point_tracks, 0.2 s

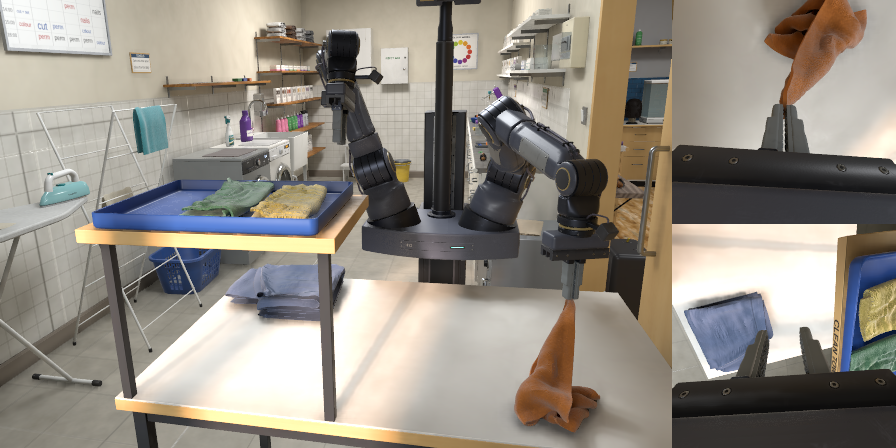R 8 -205 1285, -4 100 2, -25 1 -97, 33. L 454 132 1035, 2 97 24, -100 4 -8, 2. Base. Camera 1415, -3 -96 -27
0: (340.2, 87.5, 1.283)
1: (340.9, 139.2, 1.311)
2: (335.6, 135.9, 1.259)
10: (575.0, 231.3, 1.007)
11: (564.0, 291.5, 1.035)
12: (575.1, 290.9, 1.036)
base: (0.000, 0.000, 0.000)

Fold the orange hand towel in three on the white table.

0: (340.1, 87.5, 1.283)
1: (340.8, 139.2, 1.311)
2: (335.4, 135.9, 1.259)
10: (571.8, 214.4, 1.001)
11: (559.9, 274.7, 1.033)
12: (572.2, 274.6, 1.032)
